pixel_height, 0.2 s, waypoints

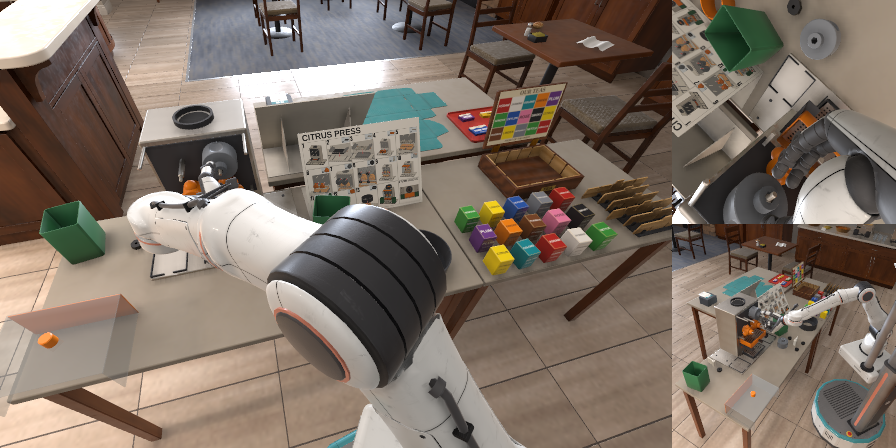R -287 504 611, -24 0 97, 23 97 6, 45, tips 21 33 177, 33 100 178, 8 99 177, -14 58 88, -31 57 79. Base. Camera 827, 0 74 67, 100 0 0

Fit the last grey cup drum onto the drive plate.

R218183323500500500499t500500500i500499500m501500501r500500503l501499504 B500500500
